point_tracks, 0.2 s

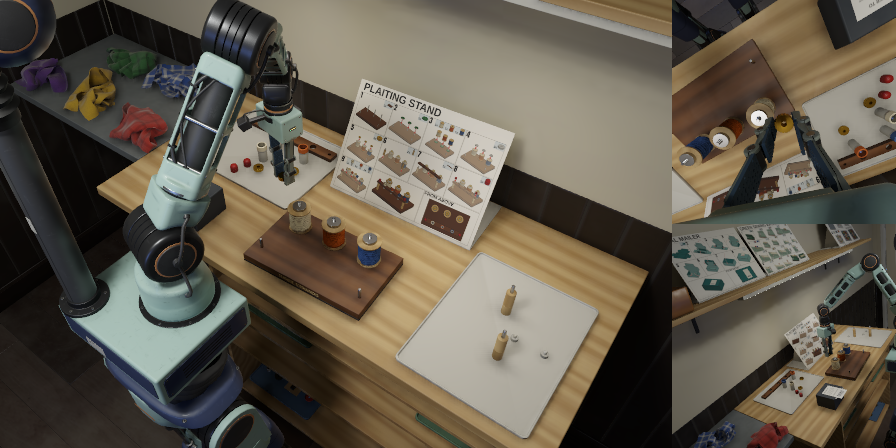R -124 -123 1441, 0 71 71, -65 -54 54, 28. Base. Camera 1103, -1 -71 -71
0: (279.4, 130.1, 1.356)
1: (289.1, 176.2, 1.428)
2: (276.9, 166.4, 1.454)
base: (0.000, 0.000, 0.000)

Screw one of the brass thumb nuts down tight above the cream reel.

0: (288.8, 132.7, 1.333)
1: (299.2, 177.7, 1.409)
2: (284.7, 171.4, 1.425)
